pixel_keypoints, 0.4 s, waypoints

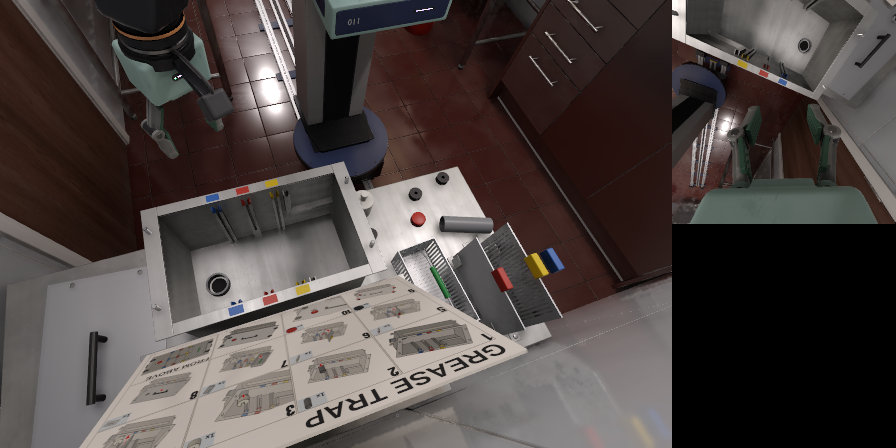R -194 -122 459, -12 45 89, -68 61 -40, 60. Camera 767, 6 -42 -91

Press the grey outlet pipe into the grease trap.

R411341682453427611401458631
